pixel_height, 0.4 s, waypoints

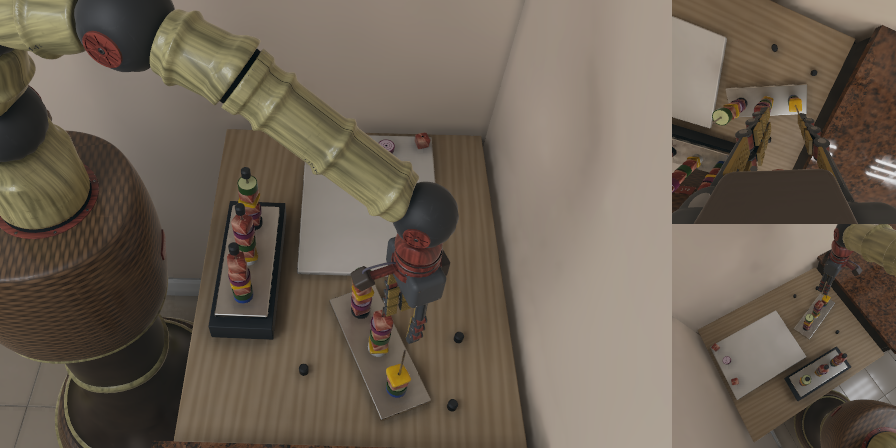R 123 920 479, 1 100 0, 36 -1 -93, 45. Base. Camera 1138, 1 81 58, 100 -1 0

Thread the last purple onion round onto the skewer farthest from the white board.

R399252188500500500506 B500500500
